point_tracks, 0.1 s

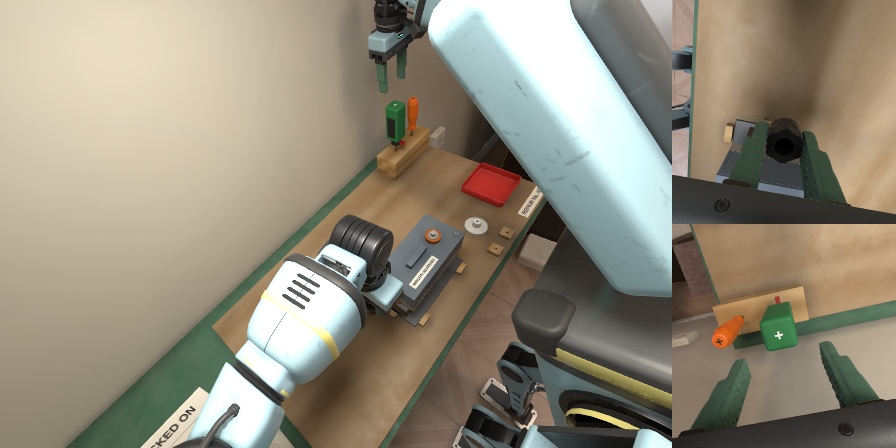R 142 -361 764, 17 61 78, -66 66 -37, 64. L 70 154 587, 17 60 78, -74 -45 51, 29. Base. Camera 706, -17 -61 -78
0: (389.9, 26.5, 0.671)
1: (401.1, 71.4, 0.779)
2: (381.4, 87.7, 0.748)
10: (365.8, 273.7, 0.493)
11: (361.6, 295.7, 0.600)
12: (381.9, 310.5, 0.575)
base: (0.000, 0.000, 0.000)

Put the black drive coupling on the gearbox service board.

0: (390.0, 26.3, 0.671)
1: (401.2, 71.3, 0.779)
2: (381.5, 87.6, 0.748)
10: (350.8, 300.0, 0.500)
11: (354.6, 321.8, 0.599)
12: (362.5, 328.1, 0.589)
